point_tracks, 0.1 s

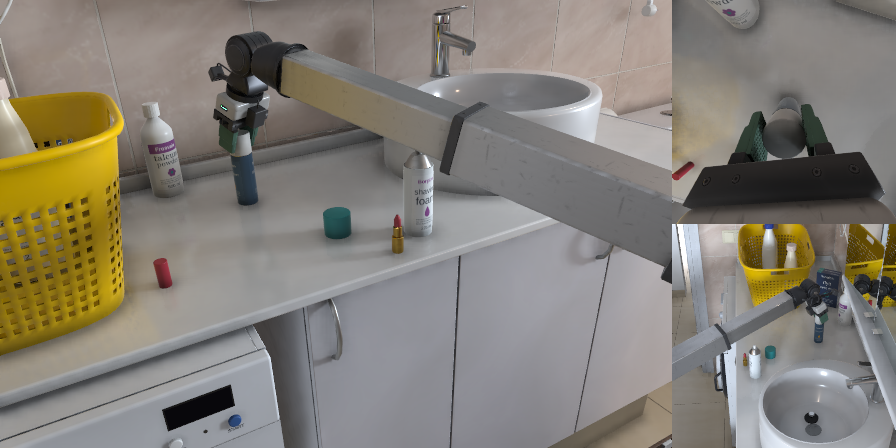R -198 -168 1053, -25 74 63, 61 -39 69, 42. Camera 441, -6 -89 -45
0: (244.7, 85.2, 0.978)
1: (224.7, 143.4, 1.032)
2: (247.3, 135.0, 1.075)

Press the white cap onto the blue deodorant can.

0: (244.7, 85.9, 0.979)
1: (219.7, 146.0, 1.024)
2: (251.9, 133.8, 1.085)
